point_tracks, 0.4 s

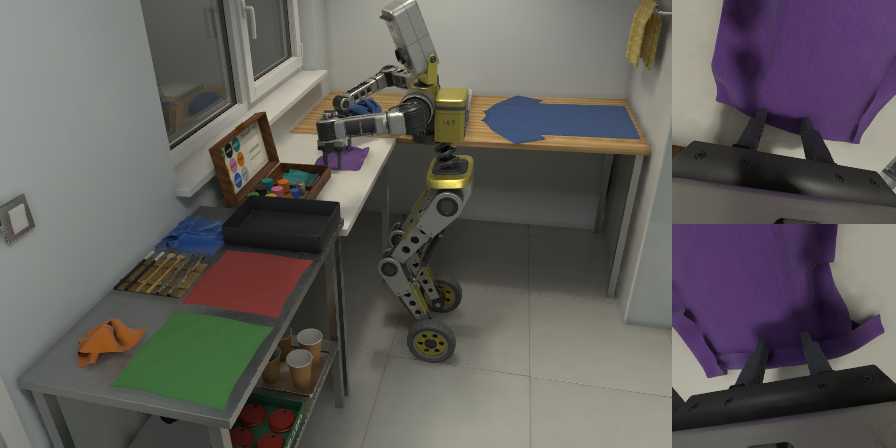R 32 -342 2613, 4 89 45, -96 -8 26, 46. L -14 -249 2448, 5 88 47, 96 8 -25, 47. Base. Camera 959, -5 -88 -48
0: (341.1, 121.8, 2.560)
1: (349.2, 147.9, 2.605)
2: (335.1, 147.2, 2.622)
10: (330.3, 137.4, 2.391)
11: (339.4, 164.8, 2.439)
12: (324.2, 163.9, 2.456)
base: (0.000, 0.000, 0.000)

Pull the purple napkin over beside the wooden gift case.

0: (342.5, 120.3, 2.580)
1: (350.5, 146.2, 2.625)
2: (336.5, 145.5, 2.642)
10: (330.3, 138.0, 2.391)
11: (339.2, 165.3, 2.440)
12: (324.4, 164.4, 2.456)
